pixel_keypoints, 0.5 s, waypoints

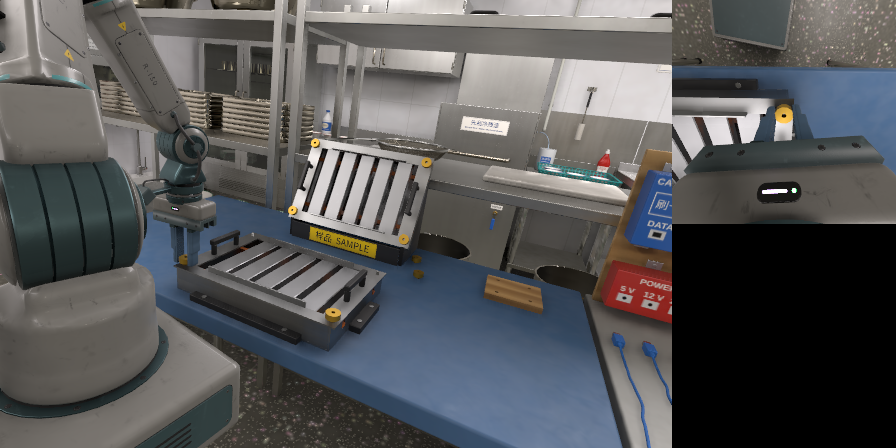R -297 66 750, -11 94 32, -93 -21 31, 23. Base. Camera 1221, 11 -94 -32

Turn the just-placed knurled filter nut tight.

R349461500362553498338543503 B500500500
